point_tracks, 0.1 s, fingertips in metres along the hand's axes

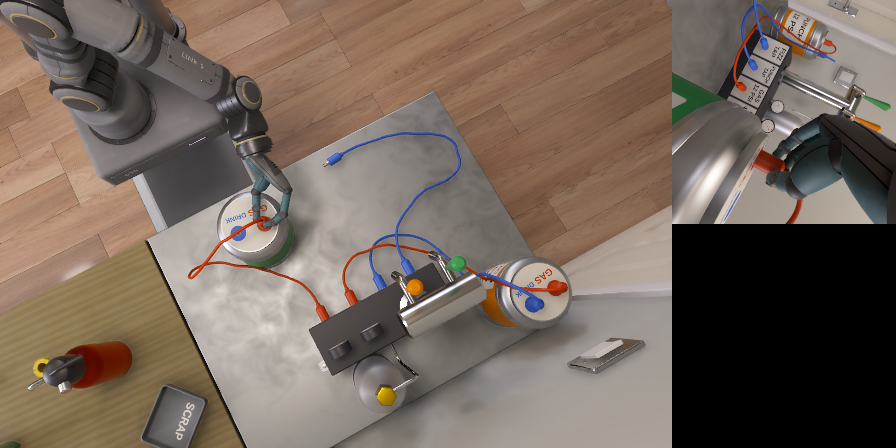R -130 -10 935, -33 91 25, 92 37 -12, 12, tips 11 26 104, 18 52 106, 2 49 105. Base. Camera 1146, 0 -17 -99
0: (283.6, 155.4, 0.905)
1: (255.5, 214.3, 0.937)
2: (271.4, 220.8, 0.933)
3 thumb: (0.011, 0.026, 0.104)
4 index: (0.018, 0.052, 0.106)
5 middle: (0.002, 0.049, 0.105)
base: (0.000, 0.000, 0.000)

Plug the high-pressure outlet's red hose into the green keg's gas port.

0: (283.5, 156.1, 0.901)
1: (251.0, 213.4, 0.934)
2: (275.3, 223.3, 0.929)
3 thumb: (0.013, 0.018, 0.105)
4 index: (0.018, 0.060, 0.105)
5 middle: (0.003, 0.061, 0.105)
